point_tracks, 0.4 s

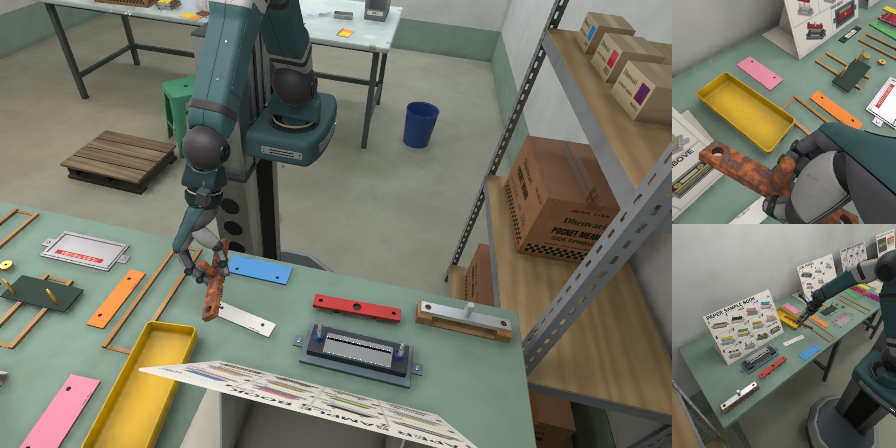R -227 95 749, 46 84 30, -88 40 24, 20, tips 14 29 124, 23 64 125, 5 64 125. Base. Camera 740, 7 -73 -68
0: (178.0, 219.9, 0.714)
1: (223.4, 269.2, 0.745)
2: (206.2, 277.1, 0.754)
3: (0.014, 0.029, 0.124)
4: (0.023, 0.064, 0.125)
5: (0.005, 0.064, 0.125)
base: (0.000, 0.000, 0.000)

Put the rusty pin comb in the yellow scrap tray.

0: (136.3, 238.9, 0.675)
1: (178.6, 295.2, 0.699)
2: (168.7, 298.6, 0.710)
3: (0.018, 0.053, 0.115)
4: (0.022, 0.052, 0.121)
5: (0.006, 0.052, 0.120)
